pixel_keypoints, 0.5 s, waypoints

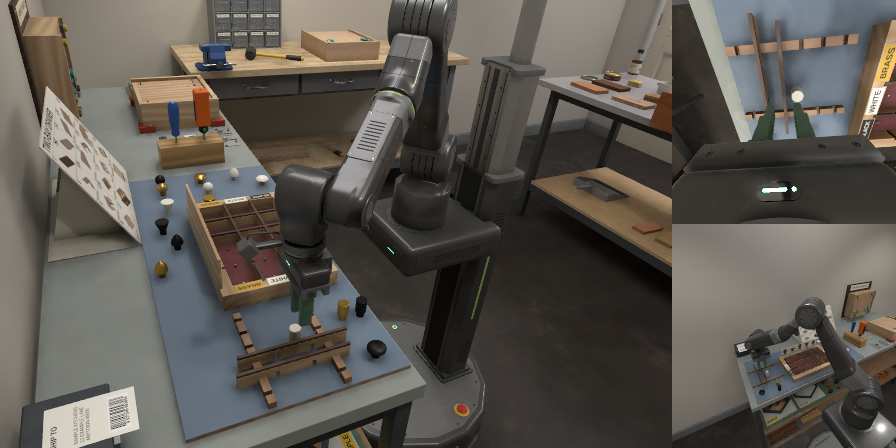R -59 147 817, -6 85 52, -42 -50 76, 26. Base. Camera 660, 6 -85 -52

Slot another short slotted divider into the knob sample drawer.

R472562461475665463464637465 B500500500
